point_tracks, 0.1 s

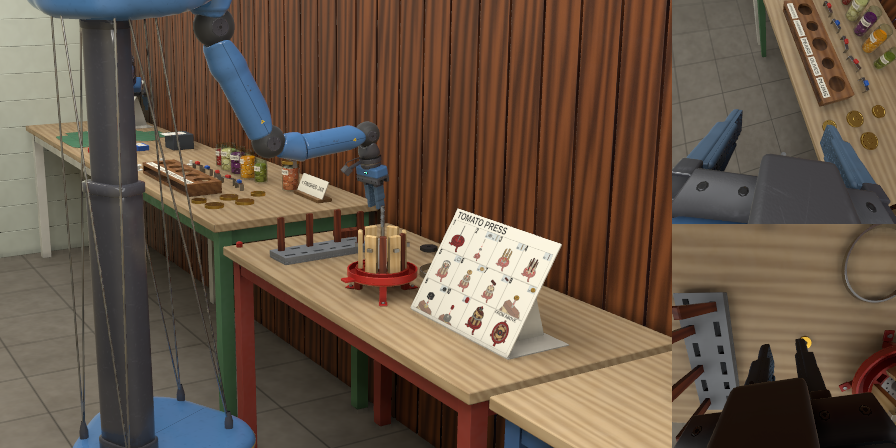R 124 -63 3145, 13 93 34, 64 18 -75, 28. L -718 -416 3572, -4 56 83, 100 -2 6, 94. Base. Camera 1673, 0 -97 -25
0: (370.3, 165.5, 3.104)
1: (369.9, 201.2, 3.163)
2: (380.3, 203.8, 3.127)
10: (125.8, 81.3, 3.472)
11: (146.7, 104.2, 3.575)
12: (113.9, 104.5, 3.569)
base: (0.000, 0.000, 0.000)

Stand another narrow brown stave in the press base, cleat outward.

0: (363.2, 164.4, 3.161)
1: (364.5, 198.8, 3.223)
2: (373.9, 201.6, 3.186)
10: (125.8, 81.4, 3.473)
11: (146.7, 104.2, 3.576)
12: (113.8, 104.5, 3.569)
